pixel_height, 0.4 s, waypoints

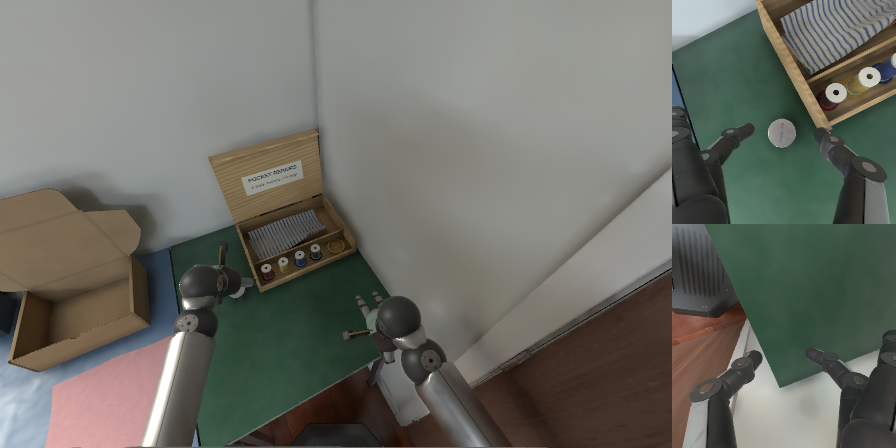R 106 722 251, -3 98 20, -25 -20 95, 50, tips 0 -35 145, 23 103 129, 0 33 146, -23 102 129. L -286 698 398, -9 84 53, 99 13 -5, 68, tips 0 44 145, 23 -102 129, 0 -42 147, -23 -103 129. Base. Head 0 49. Camera 791, 0 76 65, 100 0 0

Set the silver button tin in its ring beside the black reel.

R377335069500500500499t500500500i500500501m500500500r500500500 L232286061500505502501t500500500i500500500m500500500r500500500 B500500500 E499500
